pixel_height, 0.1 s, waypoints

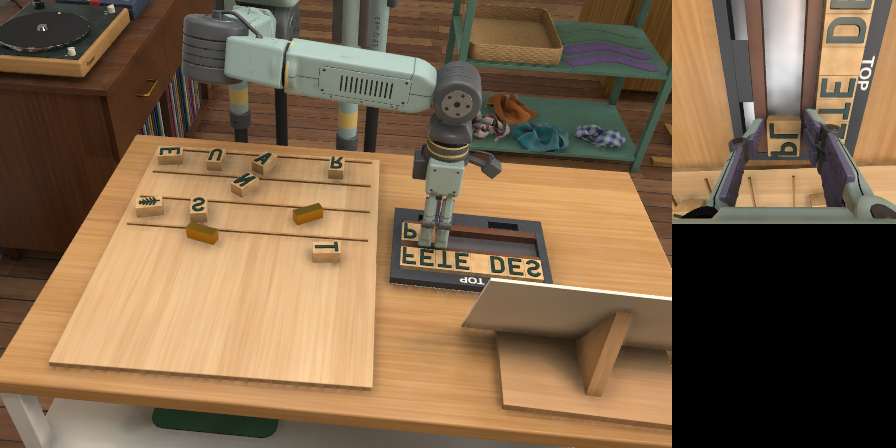R 185 684 824, 0 100 0, -11 0 -99, 50. Base. Camera 728, 2 64 77, 100 -3 0

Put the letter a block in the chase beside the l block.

R434213068501500500500 B500500500
